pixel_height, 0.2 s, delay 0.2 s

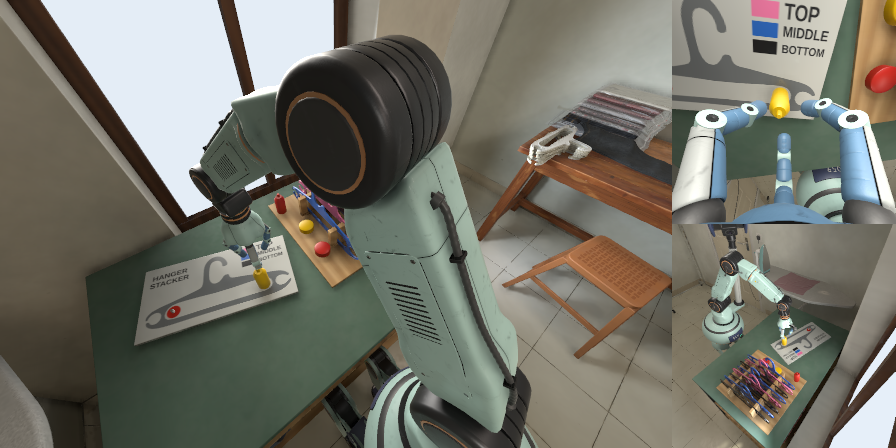R -211 531 359, 0 100 1, 100 0 -8, 45, tips 0 -31 146, 27 15 146, -27 15 147. Base. Camera 668, 0 75 66, 100 0 0

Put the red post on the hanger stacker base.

R255233159499416497501t500499500i500500500m501501500
